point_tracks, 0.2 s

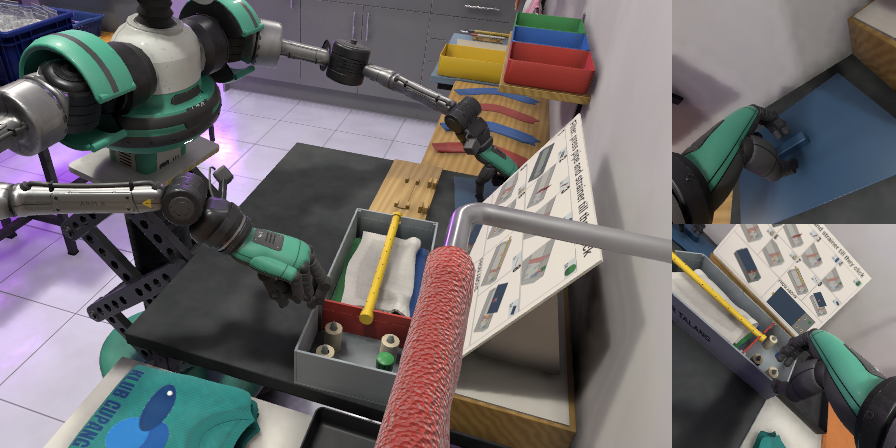R -57 108 775, 15 82 55, 99 -10 -13, 28, tips 15 25 125, 23 68 125, 6 68 125, -10 40 66, -21 39 60. L 363 -51 1214, -4 83 56, -99 -13 11, 40, tips 15 -19 125, 23 -74 125, 6 -74 125, -10 -40 66, -21 -39 59. Base. Camera 664, 4 -82 -57
0: (278.9, 230.5, 0.709)
1: (280.5, 298.0, 0.779)
2: (312.3, 295.5, 0.772)
3: (0.015, 0.025, 0.125)
4: (0.023, 0.068, 0.125)
5: (0.006, 0.068, 0.125)
6: (-0.010, 0.040, 0.066)
7: (-0.021, 0.039, 0.060)
10: (504.6, 153.7, 1.146)
11: (479.6, 199.1, 1.217)
12: (506.2, 202.3, 1.210)
13: (0.015, -0.019, 0.125)
14: (0.023, -0.074, 0.125)
15: (0.006, -0.074, 0.125)
16: (-0.010, -0.040, 0.066)
17: (-0.021, -0.039, 0.059)
base: (0.000, 0.000, 0.000)

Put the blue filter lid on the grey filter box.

3: (0.014, 0.025, 0.124)
5: (0.006, 0.069, 0.126)
6: (-0.010, 0.040, 0.065)
10: (504.0, 155.8, 1.149)
11: (479.1, 200.9, 1.220)
12: (505.7, 204.2, 1.213)
13: (0.015, -0.019, 0.124)
14: (0.023, -0.075, 0.125)
